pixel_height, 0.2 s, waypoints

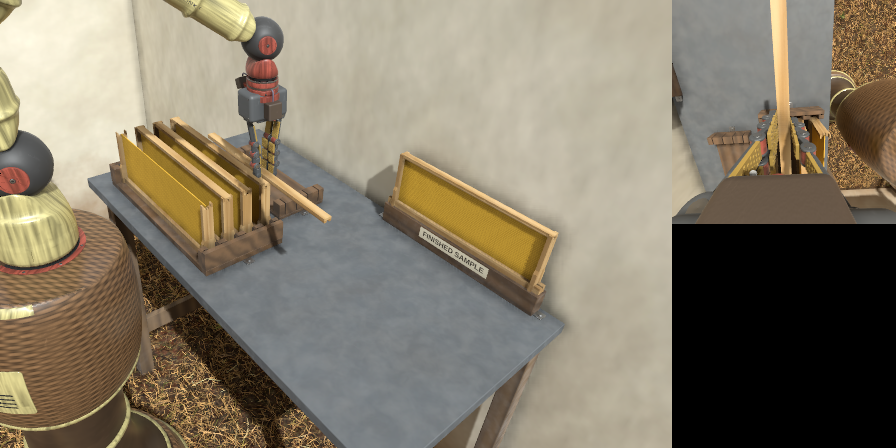R -110 613 1071, 1 100 -1, -76 1 -65, 18. Base. Camera 895, 5 58 82, 100 -8 0

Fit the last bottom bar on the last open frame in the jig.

R237161271501501502490
